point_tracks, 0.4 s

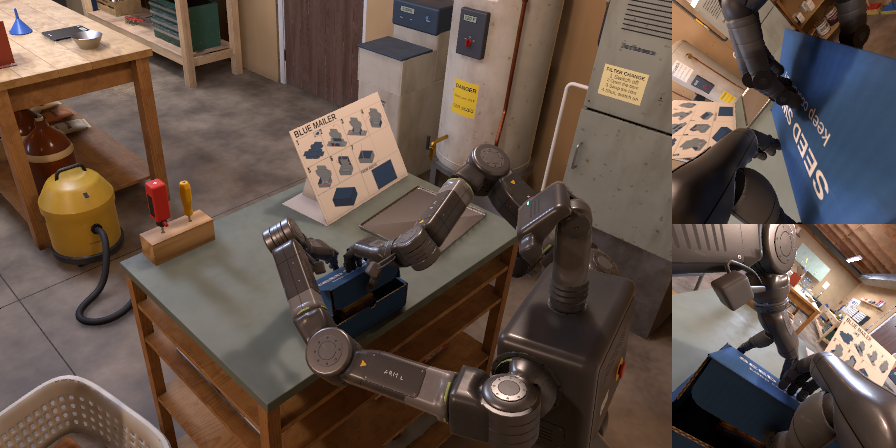R 54 122 1417, -19 68 70, -62 -64 45, 50, tips 14 13 124, 21 77 125, 4 77 125, -12 76 122, -28 75 109. L -46 134 1506, -9 72 68, -73 42 -54, 96, tips 15 12 123, 21 -106 124, 4 -106 125, -13 -107 122, -28 -105 102. Base. Camera 1874, 2 -83 -55
0: (370.2, 241.1, 1.333)
1: (367.8, 285.4, 1.402)
2: (348.7, 265.1, 1.433)
3: (0.014, 0.013, 0.124)
4: (0.021, 0.077, 0.125)
5: (0.004, 0.077, 0.125)
6: (-0.012, 0.076, 0.122)
7: (-0.028, 0.075, 0.109)
10: (319.9, 243.0, 1.424)
11: (298.7, 288.1, 1.475)
12: (333.4, 266.1, 1.538)
13: (0.015, 0.012, 0.123)
14: (0.021, -0.106, 0.124)
15: (0.004, -0.106, 0.125)
16: (-0.013, -0.107, 0.122)
17: (-0.028, -0.105, 0.102)
base: (0.000, 0.000, 0.000)

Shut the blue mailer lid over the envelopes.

0: (374.1, 252.7, 1.337)
1: (369.4, 295.0, 1.411)
2: (349.0, 270.5, 1.441)
3: (0.015, 0.011, 0.124)
4: (0.021, 0.084, 0.125)
5: (0.004, 0.084, 0.125)
6: (-0.012, 0.083, 0.122)
7: (-0.028, 0.085, 0.109)
10: (320.1, 243.4, 1.424)
11: (298.9, 288.5, 1.475)
12: (333.7, 266.6, 1.538)
13: (0.018, 0.013, 0.123)
14: (0.023, -0.106, 0.124)
16: (-0.013, -0.106, 0.121)
17: (-0.028, -0.104, 0.103)
